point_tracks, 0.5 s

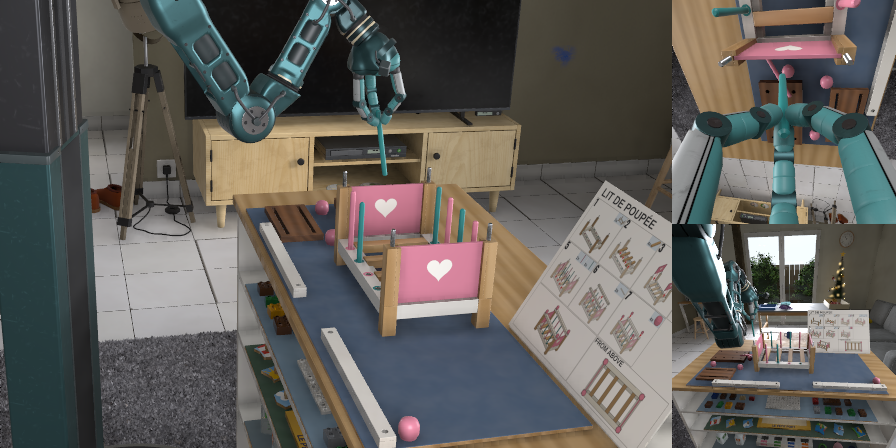R 81 -203 1896, 10 90 42, -94 -4 33, 5, tips 0 -11 152, 9 5 152, -10 6 152. Base. Camera 795, 4 -93 -36
0: (371.8, 54.7, 1.845)
1: (383.8, 116.2, 1.891)
2: (371.2, 116.1, 1.900)
3: (0.000, -0.011, 0.152)
4: (0.009, 0.005, 0.152)
5: (-0.010, 0.006, 0.152)
base: (0.000, 0.000, 0.000)

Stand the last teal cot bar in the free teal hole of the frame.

0: (371.5, 79.2, 1.745)
1: (383.3, 144.9, 1.784)
2: (374.8, 143.6, 1.797)
3: (0.000, -0.003, 0.147)
4: (-0.002, -0.001, 0.145)
5: (0.001, -0.001, 0.145)
